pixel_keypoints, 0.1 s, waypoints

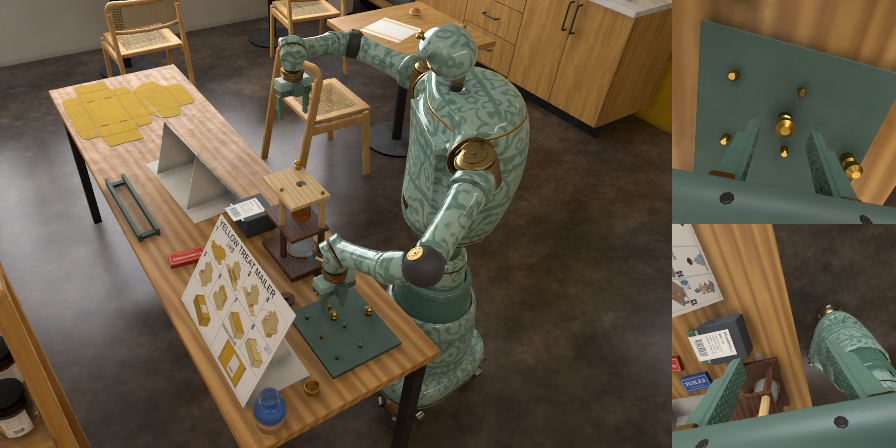R -139 -360 1867, -4 76 65, 84 -32 43, 79. L -7 229 1621, -3 76 65, 84 -33 43, 47. Base. Camera 1292, 4 -76 -65

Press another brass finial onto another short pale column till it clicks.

R456281500443338500469327500 L498588514506625513486639514 B500501499
